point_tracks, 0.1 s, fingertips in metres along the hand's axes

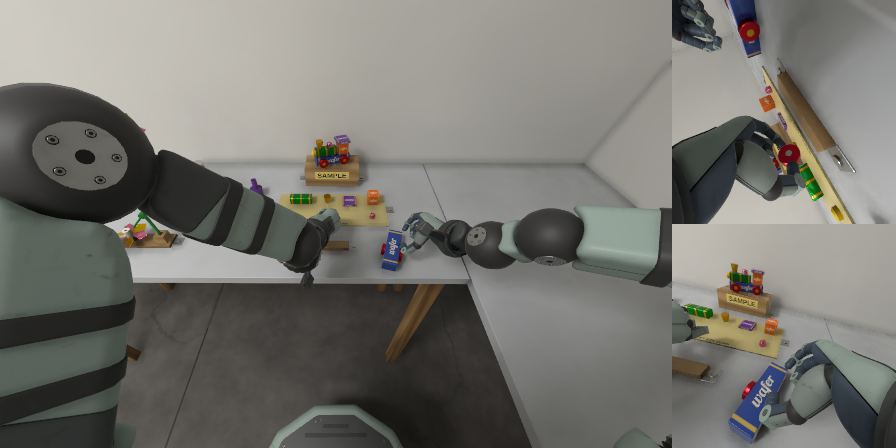R 146 32 546, -56 44 70, 26 -71 65, 24, tips 14 14 91, 13 65 92, 5 36 63, -8 34 55. L -46 -5 604, -43 -16 89, -86 36 -35, 13, tips 15 -21 91, 14 -56 92, 6 -38 54, -8 -35 48. Base. Head 0 47. Camera 473, 0 -68 -73
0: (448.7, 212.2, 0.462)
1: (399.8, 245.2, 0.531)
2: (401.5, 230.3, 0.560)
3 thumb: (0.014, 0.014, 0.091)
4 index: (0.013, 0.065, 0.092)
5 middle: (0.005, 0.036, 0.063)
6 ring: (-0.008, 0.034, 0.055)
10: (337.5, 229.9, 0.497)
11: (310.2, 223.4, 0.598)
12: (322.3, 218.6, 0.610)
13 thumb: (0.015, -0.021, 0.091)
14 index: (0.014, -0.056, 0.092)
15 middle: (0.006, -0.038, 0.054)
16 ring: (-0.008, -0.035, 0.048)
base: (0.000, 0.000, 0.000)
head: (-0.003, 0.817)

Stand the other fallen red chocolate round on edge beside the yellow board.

0: (448.5, 212.1, 0.462)
1: (399.7, 245.2, 0.531)
2: (401.4, 230.2, 0.560)
10: (337.4, 229.7, 0.497)
11: (312.5, 222.4, 0.600)
12: (319.7, 219.4, 0.607)
13 thumb: (0.015, -0.024, 0.090)
14 index: (0.015, -0.051, 0.090)
16 ring: (-0.008, -0.036, 0.048)
